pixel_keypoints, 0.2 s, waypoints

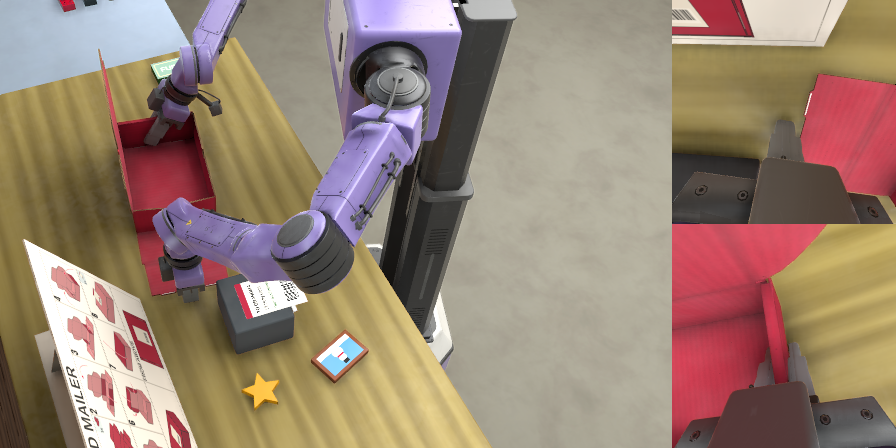R -400 -191 1704, -56 62 54, -29 -76 58, 13. L -273 132 1476, -7 62 78, -28 -76 58, 0. Base. Camera 2044, 7 -62 -78

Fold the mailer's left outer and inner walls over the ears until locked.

R342310505317376504314365502 L345529500350578501351594499
